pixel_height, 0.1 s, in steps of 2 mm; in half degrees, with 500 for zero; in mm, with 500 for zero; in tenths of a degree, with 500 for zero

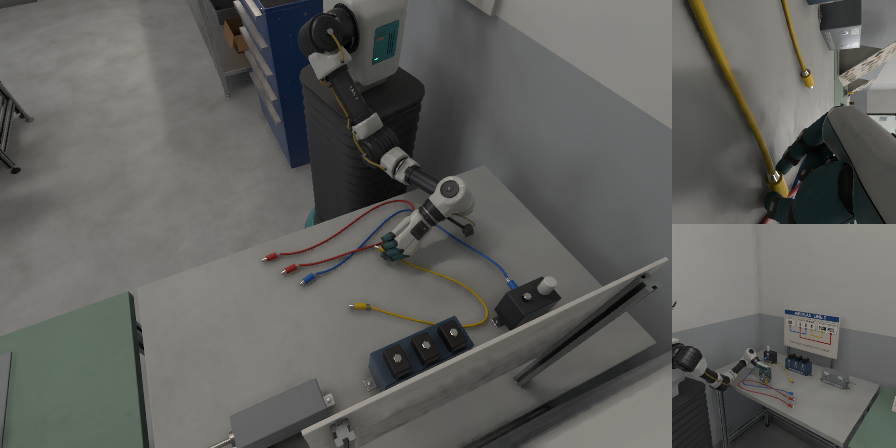R 109 827 541, -60 76 23, -42 -5 -91, 8, tips 14 31 124, 15 63 125, 6 43 74, -10 40 65, -21 39 59. Base. Camera 1700, -2 80 61, 100 3 0

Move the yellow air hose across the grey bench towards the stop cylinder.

R386249435500500500497t501502501i500497501m500501500r500500501l501500500 B500500500
